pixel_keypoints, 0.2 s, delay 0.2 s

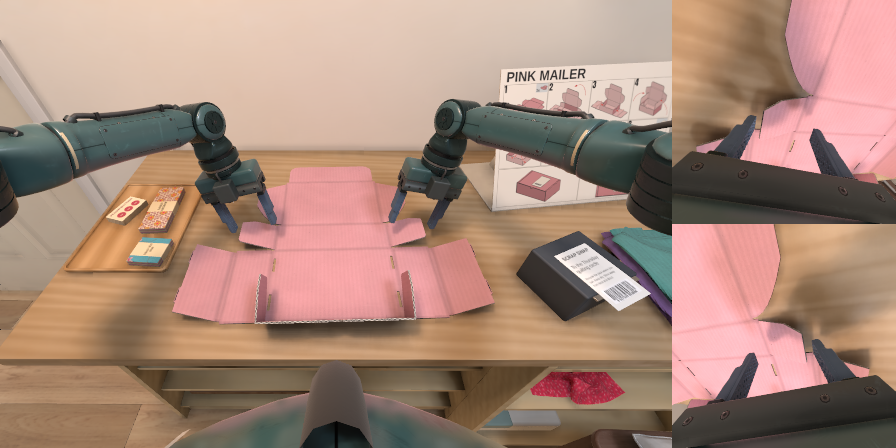R 157 -10 647, -22 78 58, 97 14 18, 76. L -170 -5 641, 25 77 59, 97 -20 -15, 75. Base. Head 0 45. Camera 499, 0 -71 -70

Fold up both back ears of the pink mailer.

R599424531555493513588505517 L389428530437494513404510518 B500500500
